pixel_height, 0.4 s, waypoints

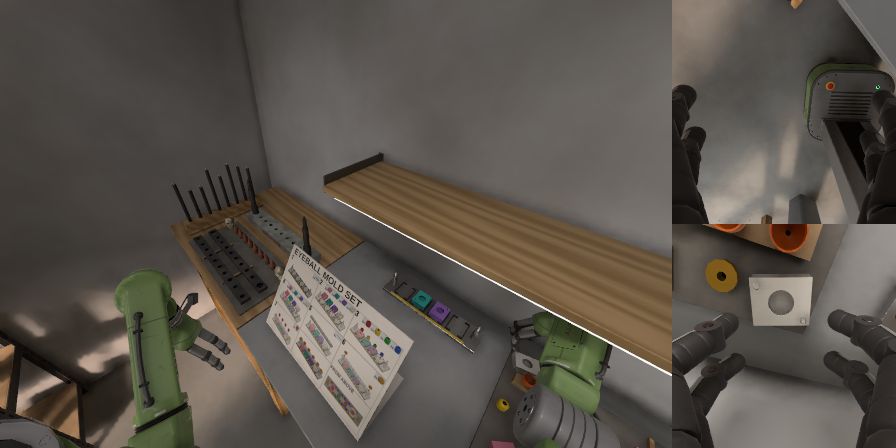R 551 668 321, 0 100 0, -89 0 46, 66, tips 18 -41 147, 18 41 147, -18 41 147, -18 -41 147. L -354 609 277, 0 100 0, 100 0 -7, 126, tips 18 74 147, 18 -74 147, -18 -74 147, -18 74 147. Base. Camera 747, 0 59 81, 100 0 0

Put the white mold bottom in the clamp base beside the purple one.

R525356031500502500501t500500500i500500500m500500500r500499500 L193354137 B500500500
